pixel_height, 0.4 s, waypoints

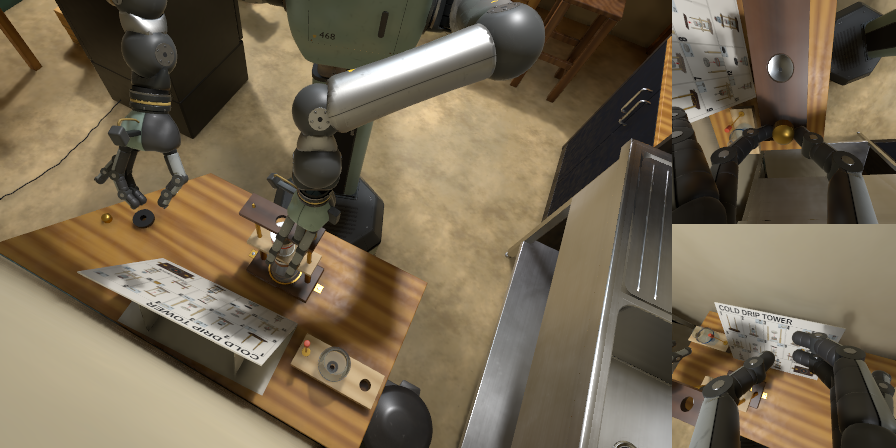R -268 598 347, -9 74 -67, -99 -1 12, 19, tips 0 -20 144, 23 18 146, 0 18 146, -23 102 129. L 12 710 348, -1 100 0, 57 1 82, 21, tips 0 20 146, 23 -103 129, 0 -19 148, -23 -101 131. Base. Camera 1039, 8 89 46, 100 -9 0

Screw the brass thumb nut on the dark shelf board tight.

R151196441500500500501t500500500i500500500m500500500r500500500 L310230329500594500482t500468482i500508506m500545469r500507506 B500500500
